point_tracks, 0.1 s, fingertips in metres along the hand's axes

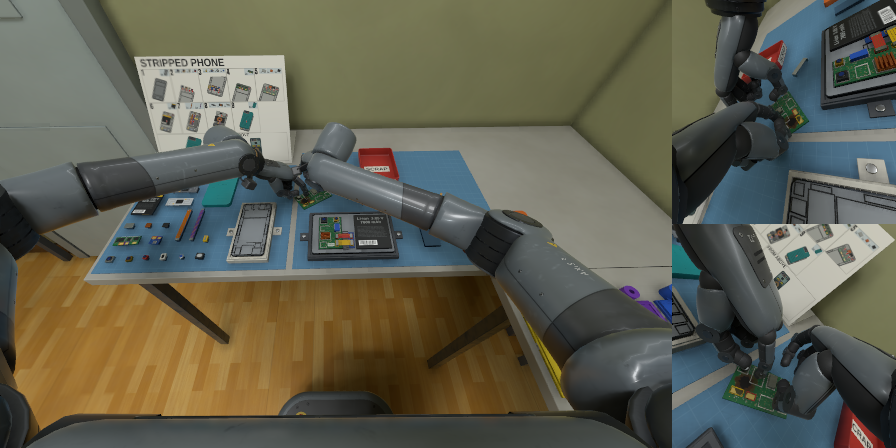R -63 -115 732, -1 61 80, -42 -72 55, 8, tips 17 29 107, 26 64 109, 6 44 75, -13 40 67. L -145 -70 719, -5 65 76, -81 42 -41, 0, tips 35 -77 95, 30 -110 121, 6 -40 65, -13 -38 59. Base. Head 0 52. Camera 1338, 0 -62 -78
0: (310.3, 147.5, 0.637)
1: (315.0, 186.0, 0.725)
2: (311.3, 179.7, 0.740)
3 thumb: (0.017, 0.029, 0.107)
4 index: (0.026, 0.064, 0.109)
5 middle: (0.006, 0.044, 0.075)
6 ring: (-0.013, 0.040, 0.067)
10: (278.0, 162.4, 0.627)
11: (280.1, 199.2, 0.714)
12: (286.5, 196.5, 0.723)
13 thumb: (0.035, -0.077, 0.095)
14 index: (0.030, -0.110, 0.121)
15 middle: (0.006, -0.040, 0.065)
16 ring: (-0.013, -0.038, 0.059)
base: (0.000, 0.000, 0.000)
head: (-0.005, 0.900)

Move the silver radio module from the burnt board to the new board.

0: (311.3, 149.6, 0.643)
1: (315.8, 187.5, 0.731)
2: (312.2, 181.3, 0.746)
3 thumb: (0.017, 0.028, 0.107)
4 index: (0.026, 0.065, 0.109)
5 middle: (0.006, 0.044, 0.074)
10: (278.7, 164.3, 0.631)
11: (280.3, 200.7, 0.718)
12: (286.7, 198.1, 0.726)
13 thumb: (0.036, -0.077, 0.095)
14 index: (0.029, -0.109, 0.120)
16 ring: (-0.013, -0.038, 0.060)
head: (-0.006, 0.897)
